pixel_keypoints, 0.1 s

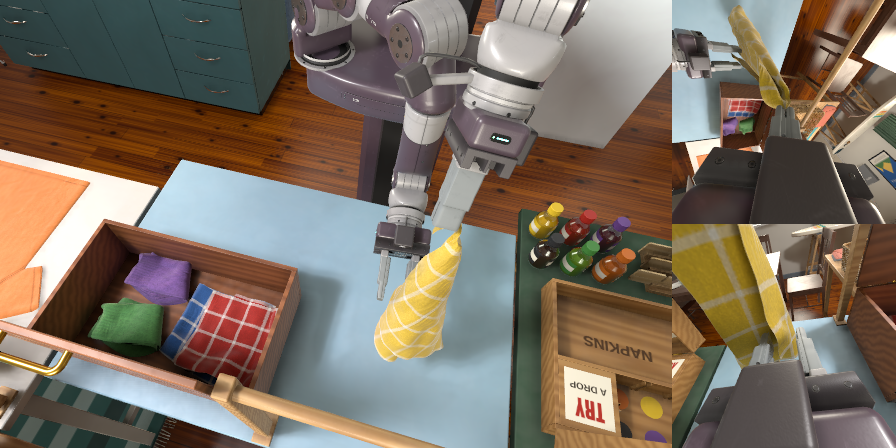R 101 124 708, -18 94 -29, -98 -16 10, 35. L 124 -9 455, -23 83 50, -8 50 -86, 1. Base. Camera 1657, 1 -55 -84

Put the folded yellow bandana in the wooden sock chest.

R566507500 L654329500611491504608480496 B500500500
